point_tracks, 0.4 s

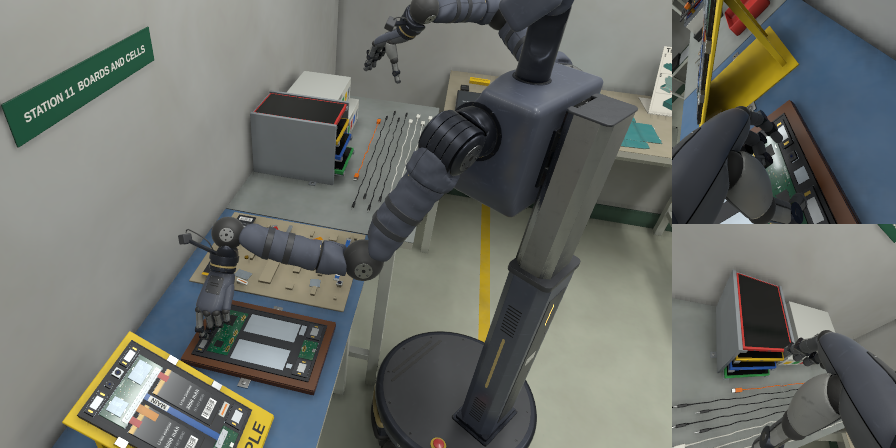R 131 -429 1437, -4 79 61, -67 -47 57, 96, tips 15 -12 123, 21 106 124, 4 106 125, -13 107 122, -28 104 102. L -287 230 1185, -3 75 66, 25 -63 74, 43, tips 15 -7 120, 15 -87 120, 6 -43 74, -10 -41 66, -21 -39 60. Base. Camera 957, 5 -79 -61
0: (385.8, 28.3, 1.364)
1: (396.4, 78.1, 1.404)
2: (366.8, 65.7, 1.470)
3: (0.015, -0.012, 0.123)
4: (0.021, 0.106, 0.124)
5: (0.004, 0.106, 0.125)
6: (-0.013, 0.107, 0.122)
7: (-0.028, 0.104, 0.102)
10: (205.3, 286.9, 1.107)
11: (218.0, 311.1, 1.209)
12: (206.5, 332.0, 1.162)
13: (0.015, -0.007, 0.120)
14: (0.015, -0.087, 0.120)
15: (0.006, -0.043, 0.074)
16: (-0.010, -0.041, 0.066)
17: (-0.021, -0.039, 0.060)
base: (0.000, 0.000, 0.000)

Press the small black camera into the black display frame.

0: (385.9, 28.3, 1.364)
1: (396.5, 78.1, 1.404)
2: (366.9, 65.6, 1.470)
10: (206.4, 282.3, 1.111)
11: (220.1, 304.7, 1.216)
12: (209.0, 326.0, 1.172)
13: (0.015, -0.007, 0.119)
14: (0.015, -0.086, 0.120)
